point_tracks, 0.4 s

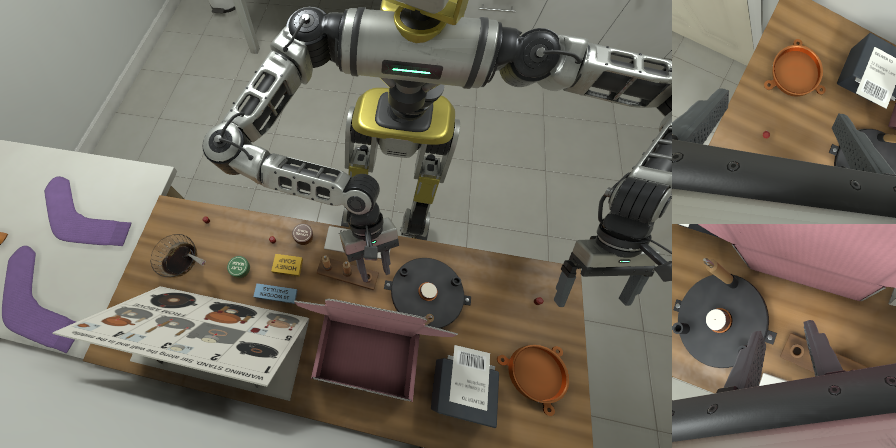R 88 108 763, 20 79 59, -95 30 -8, 42. L 485 140 640, 5 85 52, -100 3 5, 110. Base. Camera 889, -6 -40 -91
0: (366.6, 229.6, 0.693)
1: (387.0, 266.7, 0.765)
2: (361.2, 275.3, 0.760)
10: (616.5, 245.1, 0.577)
11: (557.0, 298.1, 0.643)
12: (628.4, 296.5, 0.637)
base: (0.000, 0.000, 0.000)

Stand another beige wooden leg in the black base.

0: (317.9, 222.0, 0.718)
1: (345.5, 251.4, 0.801)
2: (323.2, 265.1, 0.791)
10: (616.4, 245.1, 0.577)
11: (556.9, 298.1, 0.643)
12: (628.4, 296.4, 0.637)
